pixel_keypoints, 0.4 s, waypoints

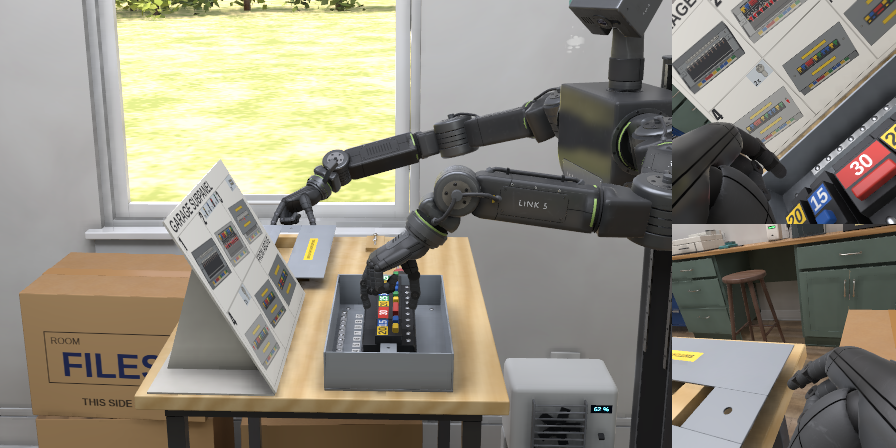R -100 7 2168, -4 85 -53, -100 0 7, 60, tips 13 -11 103, 13 88 104, 5 36 62, -9 34 56, -18 32 50. L 81 118 1413, 1 96 27, 100 0 -6, 38, tips 13 -5 104, 13 -73 105, 5 -37 63, -8 -33 56, -18 -33 50. Base. Camera 619, -1 -96 -27

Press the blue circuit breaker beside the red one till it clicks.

R459439500472503500440503500t501501500i500500500m500500500l500500500 L552501502569615502534614501m500500501r500500500l500500500 B500500500
